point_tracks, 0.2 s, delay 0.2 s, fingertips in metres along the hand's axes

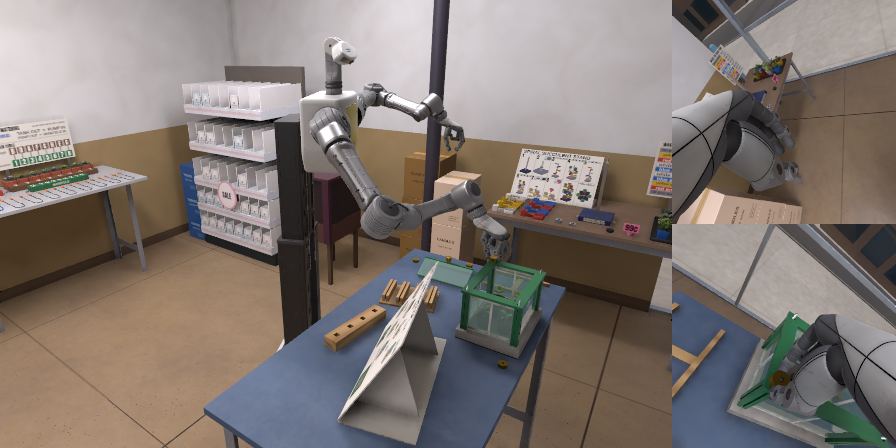R 527 109 1505, 2 93 37, 75 23 -62, 8, tips 16 33 134, 18 67 135, 7 48 67, -11 46 60. L 552 -359 2129, 2 93 37, -100 1 3, 18, tips 16 -34 134, 26 -68 135, 7 -68 135, -11 -44 71. Base. Camera 851, -2 -93 -37
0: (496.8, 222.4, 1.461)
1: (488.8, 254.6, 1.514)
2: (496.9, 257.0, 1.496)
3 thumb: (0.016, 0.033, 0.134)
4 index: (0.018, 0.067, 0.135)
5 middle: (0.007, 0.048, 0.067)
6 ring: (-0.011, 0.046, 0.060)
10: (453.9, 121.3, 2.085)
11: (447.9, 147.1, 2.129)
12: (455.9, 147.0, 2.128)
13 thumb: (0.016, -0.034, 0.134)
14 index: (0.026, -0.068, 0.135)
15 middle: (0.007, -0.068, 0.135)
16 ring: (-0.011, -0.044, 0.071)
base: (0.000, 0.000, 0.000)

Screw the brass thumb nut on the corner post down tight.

0: (496.7, 222.2, 1.462)
1: (488.4, 254.4, 1.515)
2: (497.1, 256.9, 1.496)
3 thumb: (0.016, 0.031, 0.134)
4 index: (0.018, 0.068, 0.135)
5 middle: (0.007, 0.049, 0.068)
10: (453.8, 121.3, 2.085)
11: (447.9, 147.1, 2.130)
12: (455.9, 147.0, 2.129)
16 ring: (-0.011, -0.044, 0.072)
